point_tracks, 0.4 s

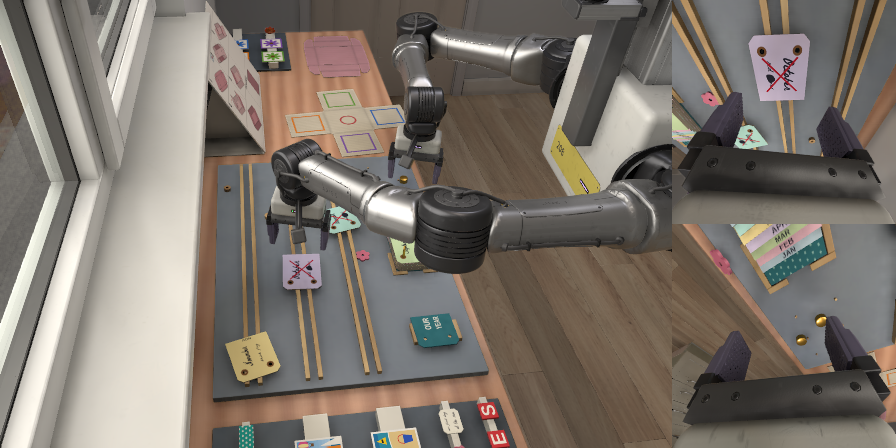R 174 -116 1335, -3 75 67, -98 -14 11, 88. L -71 24 1154, -4 74 67, -99 -12 8, 88. Base. Camera 894, 3 -75 -66
0: (419.3, 125.5, 1.256)
1: (436.7, 174.3, 1.329)
2: (388.5, 168.0, 1.341)
10: (297.9, 186.8, 1.074)
11: (270.9, 231.9, 1.159)
12: (325.7, 238.8, 1.150)
base: (0.000, 0.000, 0.000)

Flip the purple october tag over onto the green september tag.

0: (419.4, 125.5, 1.256)
1: (436.8, 174.4, 1.330)
2: (388.7, 168.1, 1.341)
10: (298.6, 207.1, 1.096)
11: (271.8, 254.0, 1.172)
12: (326.6, 253.1, 1.179)
